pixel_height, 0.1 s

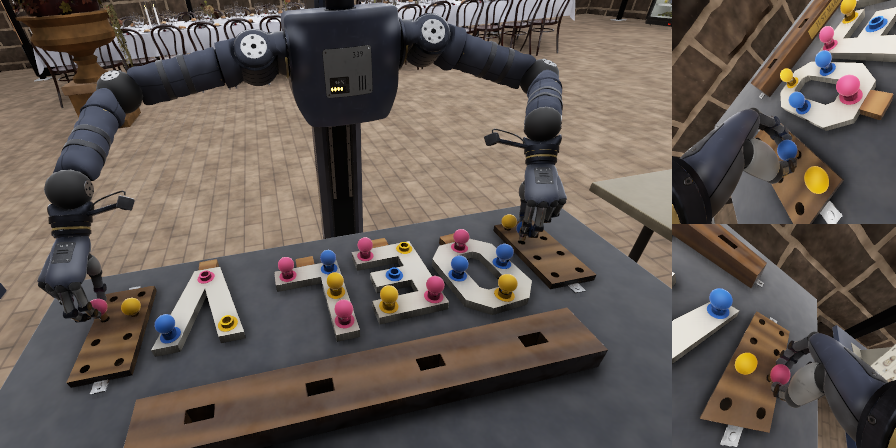R -490 497 484, 0 100 0, 6 0 -100, 25, tips 15 27 124, 24 67 125, 6 68 125, -9 40 59, -21 40 53. L 392 493 663, 1 100 -1, 19 0 98, 25, tips 15 -27 124, 24 -67 125, 6 -68 125, -9 -40 59, -21 -40 54. Base. Camera 553, -3 57 82, 100 6 0

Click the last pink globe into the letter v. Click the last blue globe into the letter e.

R089292087500500500485t501511498i499493498m500495498r499501498l500501498 L527210103500499500485t501492498i499504499m500505499r499499498l500500499 B500500500
